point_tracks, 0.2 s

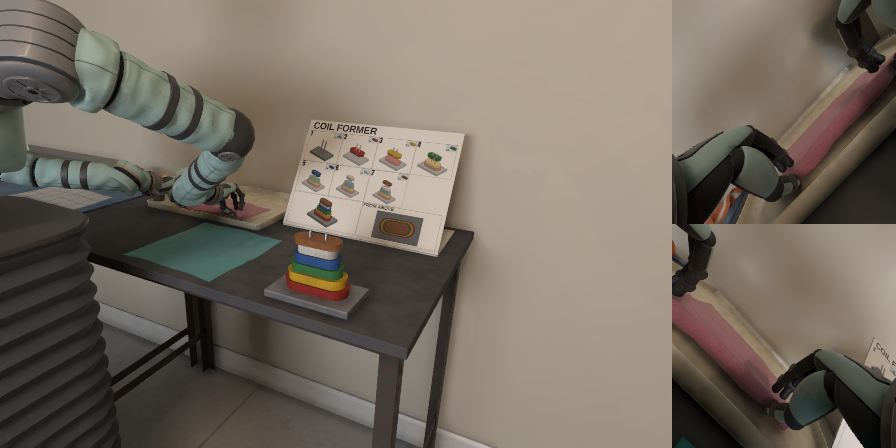R -276 -40 1203, 19 67 72, 40 -72 57, 13, tips 12 25 104, 18 49 106, 4 51 106. L -437 -64 1267, 19 67 72, -40 72 -57, 13, tips 13 -29 104, 17 -53 105, 4 -56 105. Base. Camera 407, 3 -94 -34
0: (217.7, 175.6, 1.117)
1: (231.1, 212.6, 1.194)
2: (237.5, 204.1, 1.212)
3: (0.012, 0.025, 0.104)
4: (0.018, 0.049, 0.106)
5: (0.004, 0.051, 0.106)
10: (164.3, 169.5, 1.182)
11: (180.5, 204.9, 1.258)
12: (187.3, 197.0, 1.277)
13: (0.013, -0.029, 0.104)
14: (0.017, -0.053, 0.105)
15: (0.004, -0.056, 0.105)
base: (0.000, 0.000, 0.000)

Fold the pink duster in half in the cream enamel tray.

0: (218.6, 174.0, 1.119)
1: (228.5, 215.6, 1.186)
2: (241.7, 198.2, 1.225)
3: (0.012, 0.009, 0.104)
4: (0.017, 0.069, 0.105)
5: (0.004, 0.066, 0.105)
10: (165.7, 168.3, 1.185)
11: (177.9, 208.2, 1.251)
12: (192.2, 191.6, 1.291)
13: (0.012, -0.008, 0.104)
14: (0.018, -0.071, 0.105)
15: (0.004, -0.070, 0.105)
